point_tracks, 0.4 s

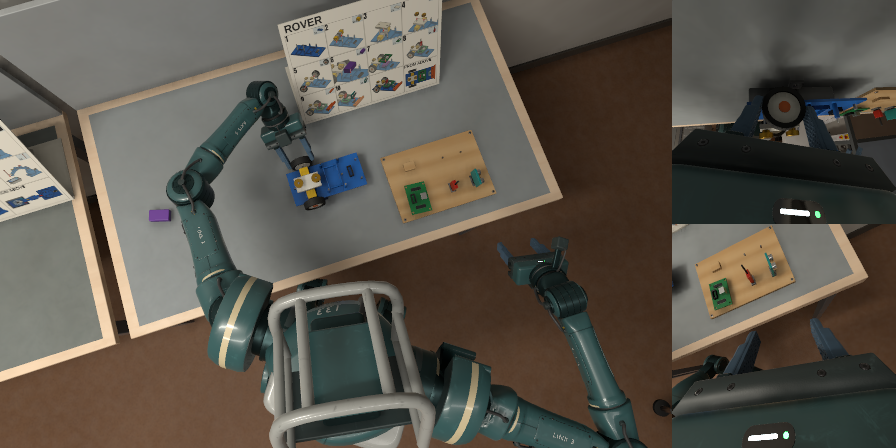R 436 53 1046, -8 -46 88, 99 -13 3, 71. L -100 -176 1196, 39 68 63, 92 -34 -20, 57. Base. Camera 2008, 0 -17 -99
0: (542.1, 273.3, 0.939)
1: (498.3, 247.6, 1.044)
2: (535.4, 242.8, 1.047)
10: (278.2, 122.7, 1.121)
11: (311.4, 153.5, 1.188)
12: (286.1, 163.8, 1.204)
base: (0.000, 0.000, 0.000)

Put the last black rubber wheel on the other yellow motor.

0: (542.1, 273.5, 0.939)
1: (498.3, 247.7, 1.044)
2: (535.5, 242.9, 1.047)
10: (279.4, 125.9, 1.120)
11: (310.8, 157.4, 1.188)
12: (288.7, 166.3, 1.201)
